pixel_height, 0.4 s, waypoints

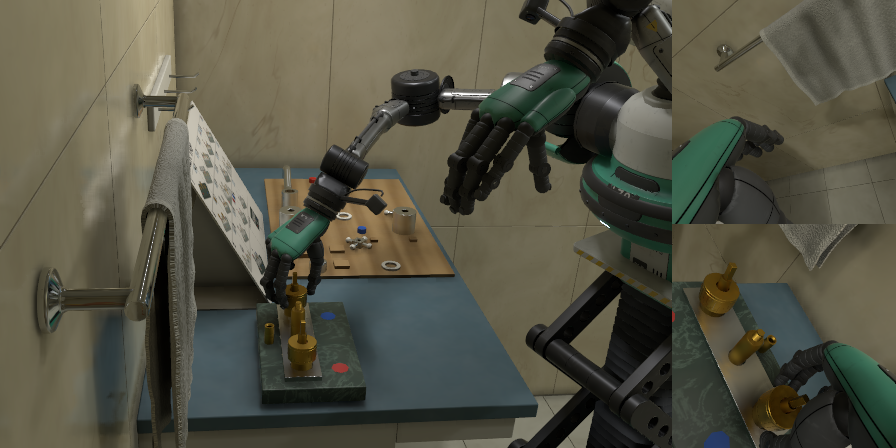R -35 597 1095, 0 100 2, -76 2 -64, 45, tips 15 17 124, 24 77 126, 6 76 125, -10 41 61, -21 40 57. L 183 267 734, 0 100 0, 89 0 45, 96, tips 15 12 123, 21 -106 124, 4 -106 125, -13 -107 122, -28 -104 102. Base. Camera 669, 2 39 92, 100 -5 0

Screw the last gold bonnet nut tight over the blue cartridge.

R294292073498420499501t500500500i500500500m500500500r500500503l500499502 L498188402 B500500500
